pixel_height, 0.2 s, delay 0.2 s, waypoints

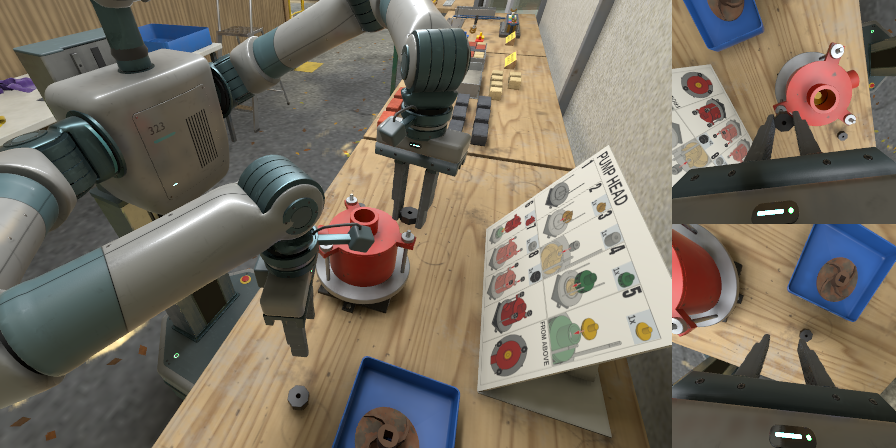R -62 464 276, 0 100 1, -10 1 -99, 52. L 121 389 455, 0 100 1, -84 0 54, 33. Base. Camera 586, -2 67 75, 100 2 0

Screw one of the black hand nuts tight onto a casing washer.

R297372074498502500500 L409220193499500500490 B500500500
